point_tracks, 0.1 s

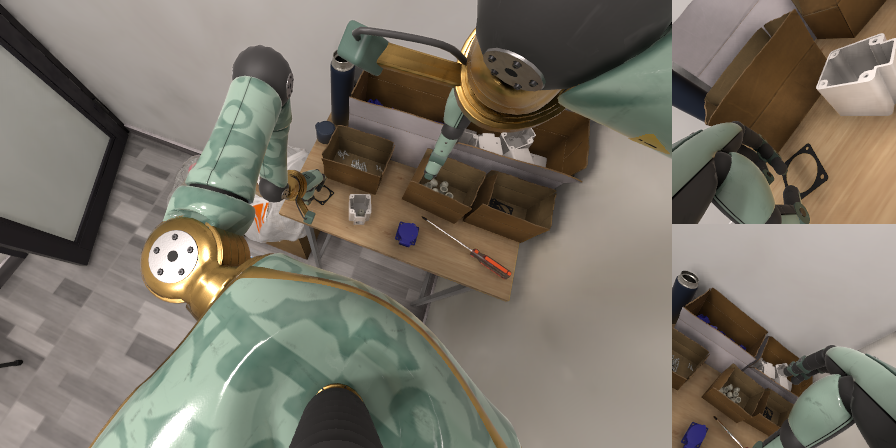R 123 -91 284, 0 36 93, 58 -76 29, 81, tips 13 -10 103, 18 89 104, 3 90 105. L -52 -77 714, 1 36 93, -54 79 -30, 7, tips 14 -25 90, 15 -53 92, 5 -36 62. Camera 667, 0 -36 -93
0: (532.5, 7.1, 0.172)
1: (431.1, 168.7, 0.269)
2: (476.0, 103.6, 0.299)
3: (0.013, -0.010, 0.103)
4: (0.018, 0.089, 0.104)
5: (0.003, 0.090, 0.105)
10: (310.6, 168.2, 0.601)
11: (311.7, 197.3, 0.710)
12: (317.6, 189.4, 0.718)
13: (0.014, -0.025, 0.090)
14: (0.015, -0.053, 0.092)
15: (0.005, -0.036, 0.062)

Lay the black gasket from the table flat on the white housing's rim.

0: (532.7, 7.2, 0.172)
1: (431.2, 168.7, 0.269)
2: (476.1, 103.5, 0.298)
10: (310.8, 169.9, 0.608)
11: (311.9, 198.4, 0.717)
12: (317.7, 190.6, 0.725)
15: (0.006, -0.037, 0.062)
